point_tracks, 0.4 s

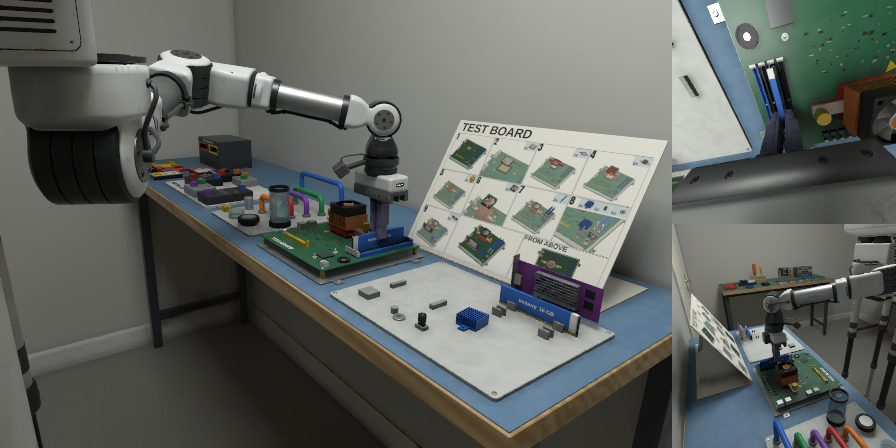R 86 16 985, 0 95 30, -57 -25 79, 5. Base. Camera 353, 1 -96 -29
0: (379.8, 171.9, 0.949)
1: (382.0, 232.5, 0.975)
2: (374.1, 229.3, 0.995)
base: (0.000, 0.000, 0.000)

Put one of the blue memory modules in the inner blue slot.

0: (379.9, 175.9, 0.953)
1: (381.1, 236.0, 0.980)
2: (374.7, 233.4, 0.995)
